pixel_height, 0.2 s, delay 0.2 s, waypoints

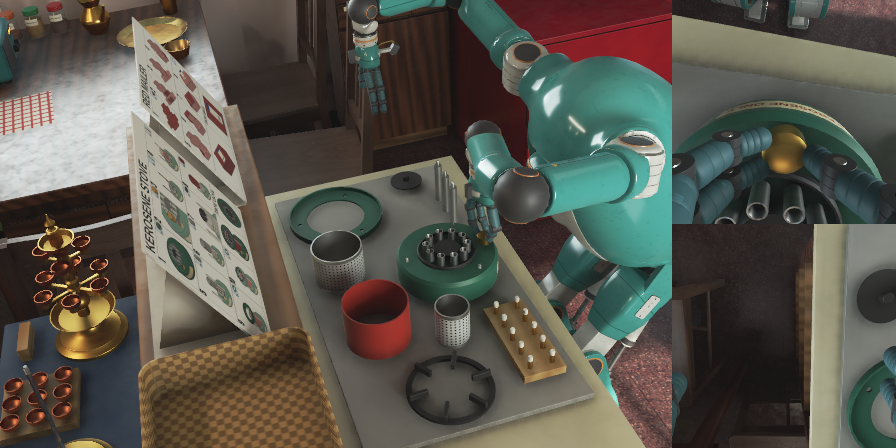R -23 1045 1935, 0 100 0, 26 0 -97, 126, tips 0 -75 146, 12 74 147, -12 74 147. L 201 1143 1459, 1 100 0, 34 0 -94, 21, tips 0 21 145, 12 -16 146, -12 -17 147. Base. Camera 1245, -6 60 80, 99 11 0

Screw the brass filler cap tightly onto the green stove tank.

R370094200 L483230103500496500502t500502500i500498500m500498500 B500501500
